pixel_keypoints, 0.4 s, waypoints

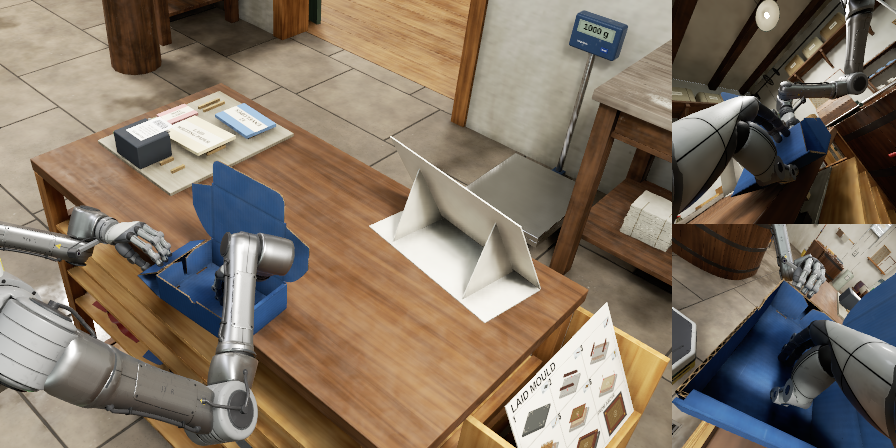R -229 182 1627, -4 78 63, -77 -43 48, 43, tips 14 21 134, 25 80 135, 7 80 135, -12 81 131. L -419 95 1678, 71 70 1, -49 49 72, 46, tips 13 -19 134, 25 -82 136, 7 -80 135, -11 -81 131. Base. Camera 1189, 5 -78 -63

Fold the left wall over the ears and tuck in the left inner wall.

R397569506407636507390618504t501506500i500505502m500500500r500499500 L287498502321561498329538495t500502500i500498500m500496500r500496500 B500500500
